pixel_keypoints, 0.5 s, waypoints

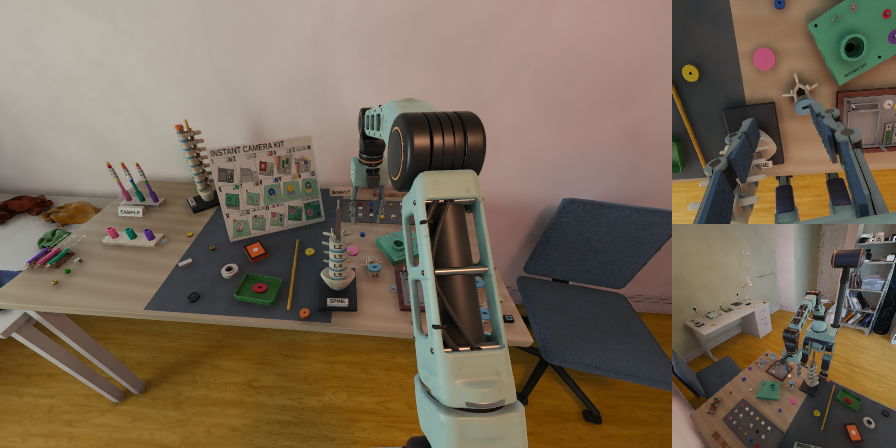R 91 -24 802, 0 78 62, 99 -7 9, 61. Base. Camera 702, 0 -77 -63

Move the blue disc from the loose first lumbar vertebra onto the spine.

R543505561527550555550546558
